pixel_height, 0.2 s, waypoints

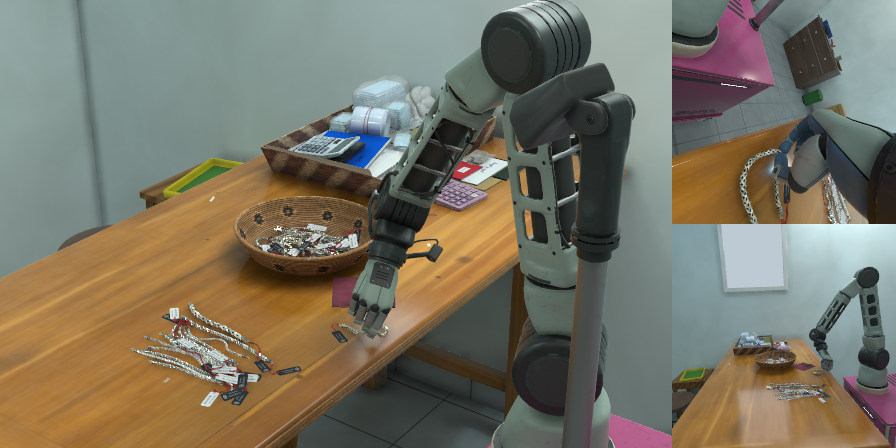R 41 935 1551, -30 95 3, -11 0 -99, 0, tips 14 31 91, 16 45 92, 5 37 57, -8 34 51, -17 33 46. Camera 951, -1 43 90, 100 1 0

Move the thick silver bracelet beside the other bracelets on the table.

R365312053500500500501t501505498i501495498m500500498r500500499l500500499
